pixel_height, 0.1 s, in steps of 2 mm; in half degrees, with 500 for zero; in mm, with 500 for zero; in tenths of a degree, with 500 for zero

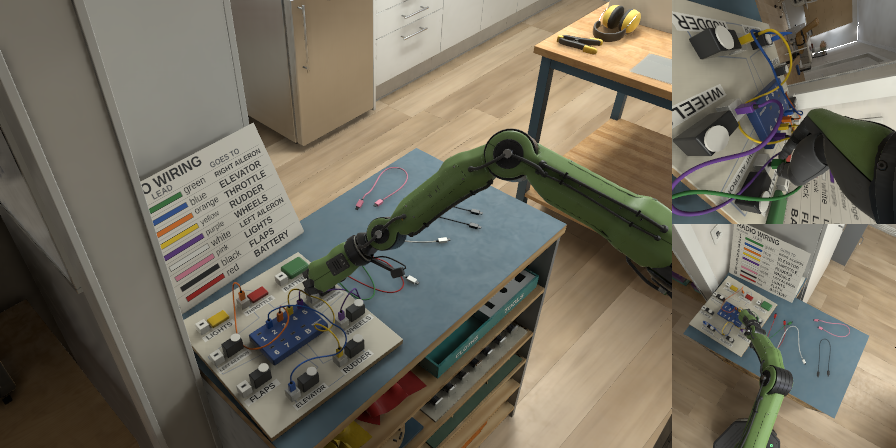R -92 998 941, -45 77 45, -74 -5 -67, 0, tips 11 40 123, 16 60 126, 7 45 63, -10 43 55. Base. Camera 1941, -3 66 75, 100 4 0

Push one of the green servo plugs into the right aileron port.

R313286469500500499500t508529486i506466483m500499501r500500500 B500500500
